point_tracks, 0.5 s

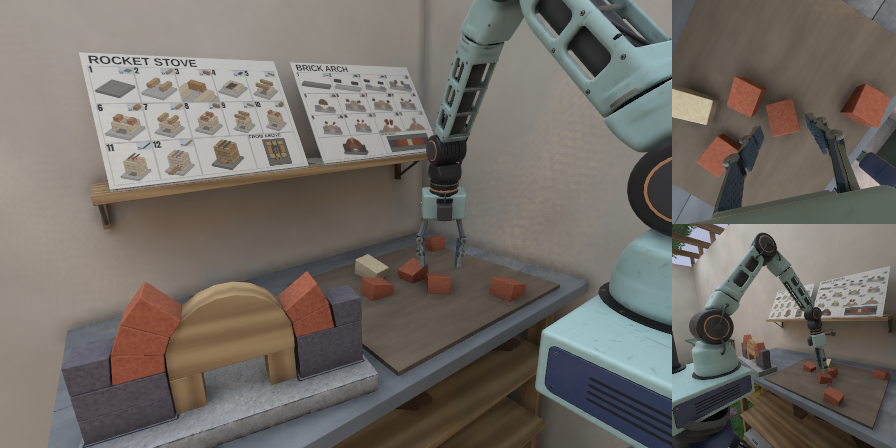R 263 88 894, 8 90 42, 98 0 -19, 74. Base. Camera 1222, -5 -96 -27
0: (441.4, 214.4, 0.844)
1: (419.9, 257.4, 0.903)
2: (458.6, 258.3, 0.885)
base: (0.000, 0.000, 0.000)

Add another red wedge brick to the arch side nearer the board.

0: (441.9, 217.4, 0.848)
1: (420.7, 259.8, 0.909)
2: (459.2, 260.7, 0.890)
